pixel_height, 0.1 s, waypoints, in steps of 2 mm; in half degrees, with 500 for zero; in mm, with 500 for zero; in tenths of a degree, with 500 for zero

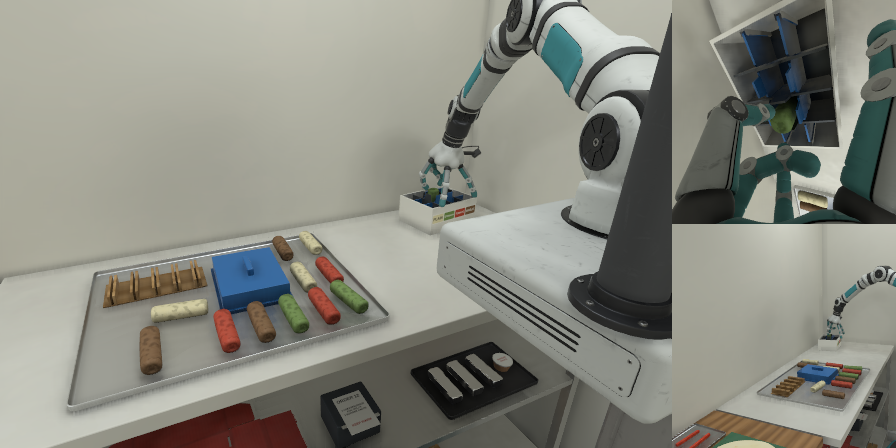R 312 386 1217, -16 95 27, -64 11 -76, 103, tips 0 -31 146, 111 -36 130, 69 95 129, -18 25 146, 20 6 93. Base. Camera 1375, 0 39 92, 100 0 0

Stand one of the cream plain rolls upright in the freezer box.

R428180506497510499501t500499500i500500500m500499501r500500500l500500500 B500500500
